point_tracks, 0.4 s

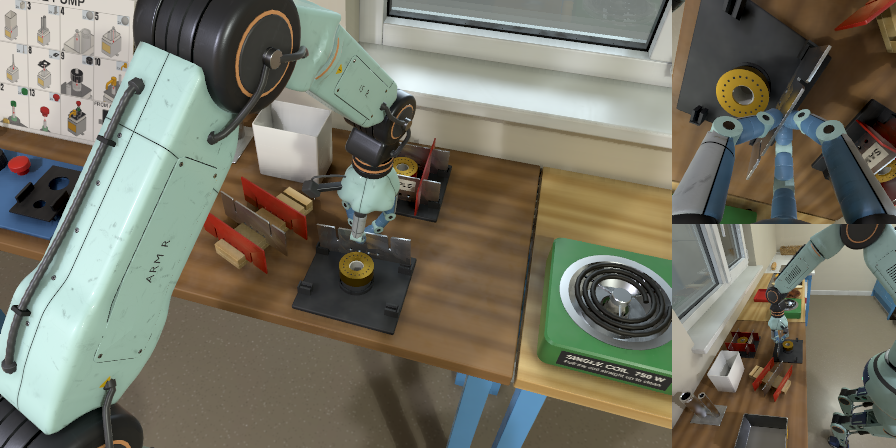R 44 13 980, -5 65 75, 32 -71 63, 0, tips 0 -10 146, 4 3 147, -6 3 146. Base. Camera 1624, -2 -68 -73
0: (369.0, 179.0, 0.889)
1: (360.2, 235.1, 0.974)
2: (363.7, 226.5, 0.986)
3: (0.000, -0.010, 0.146)
4: (0.004, 0.003, 0.147)
5: (-0.006, 0.003, 0.146)
base: (0.000, 0.000, 0.000)

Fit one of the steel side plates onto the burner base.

0: (371.6, 184.9, 0.896)
1: (358.1, 244.2, 0.974)
2: (365.4, 226.1, 1.000)
3: (0.000, 0.010, 0.134)
4: (-0.022, -0.013, 0.124)
5: (0.018, -0.010, 0.127)
